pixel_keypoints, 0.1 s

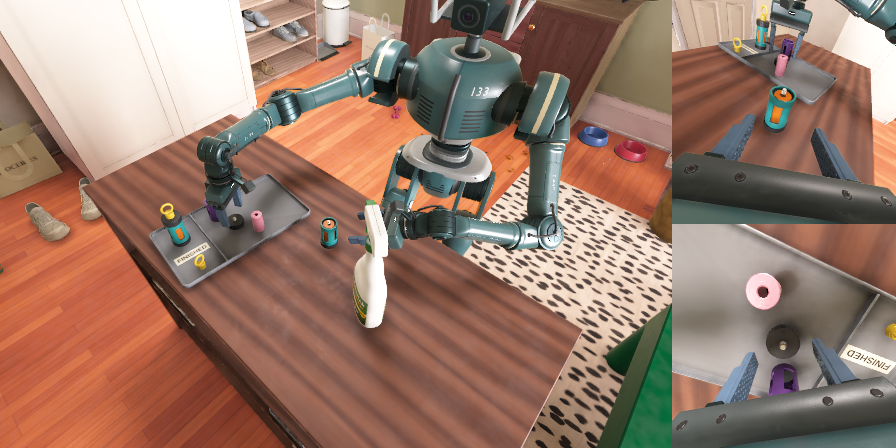R -287 -31 1033, -1 66 75, -25 72 -64, 71. L 57 10 959, -87 4 48, 30 -73 61, 73. Base. Camera 800, 0 -67 -75

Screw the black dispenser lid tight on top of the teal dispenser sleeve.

R386433500402465500388499500 L555509521516493519506532518 B500500500
